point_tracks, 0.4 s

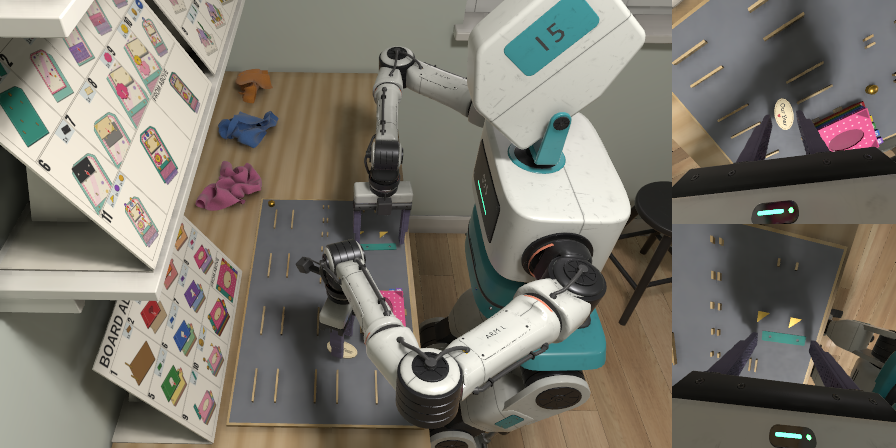R 106 35 1405, 0 70 71, 100 -2 3, 96. L 13 243 1197, 0 70 71, 36 -66 66, 46. Base. Camera 1863, 1 -70 -71
0: (381.3, 201.5, 1.319)
1: (354.5, 237.9, 1.403)
2: (402.1, 236.7, 1.406)
10: (342.0, 305.3, 1.111)
11: (346.8, 327.6, 1.218)
12: (335.6, 353.0, 1.175)
base: (0.000, 0.000, 0.000)

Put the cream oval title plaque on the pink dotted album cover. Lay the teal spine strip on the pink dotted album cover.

0: (380.8, 207.4, 1.334)
1: (354.0, 243.3, 1.417)
2: (401.1, 242.1, 1.422)
10: (341.8, 311.9, 1.126)
11: (346.4, 333.4, 1.233)
12: (335.3, 358.7, 1.189)
